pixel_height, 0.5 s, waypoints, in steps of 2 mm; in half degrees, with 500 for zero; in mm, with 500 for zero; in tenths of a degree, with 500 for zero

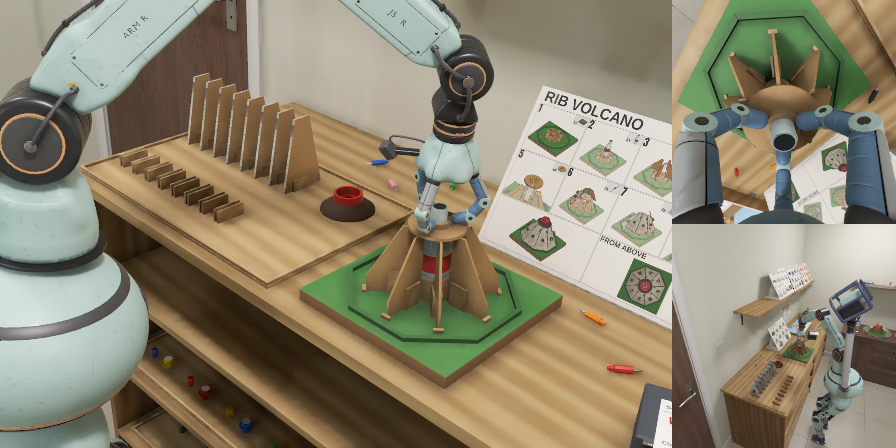R 173 614 1115, -4 100 9, 56 -5 83, 35, tips 0 -28 132, 21 11 132, -22 12 132. Base. Camera 1567, 1 49 87, 100 -3 0

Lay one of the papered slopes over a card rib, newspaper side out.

R439202492500500500512t500496500i506504501m495503501 B500500500
